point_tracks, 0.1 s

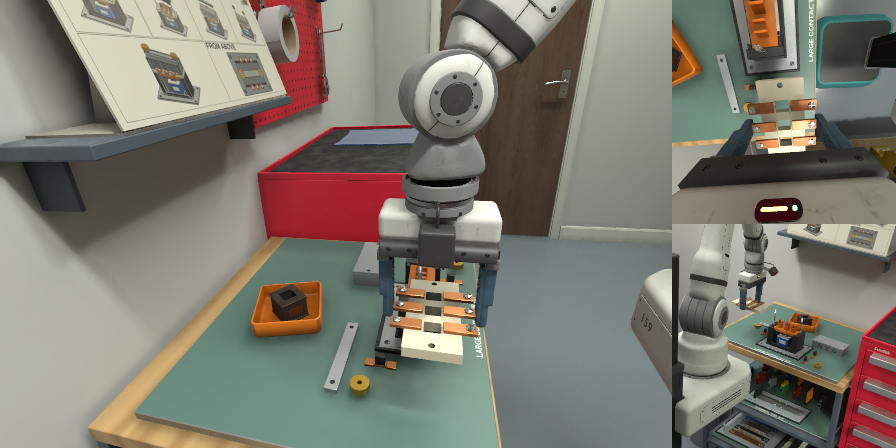R 108 93 398, 7 91 40, 96 5 -27, 87. Base. Camera 1199, -7 -91 -40
0: (437.3, 206.3, 0.350)
1: (384.1, 301.6, 0.413)
2: (484.1, 312.4, 0.384)
base: (0.000, 0.000, 0.000)

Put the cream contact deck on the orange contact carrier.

0: (433.6, 149.2, 0.369)
1: (387.0, 249.0, 0.430)
2: (474.5, 254.9, 0.404)
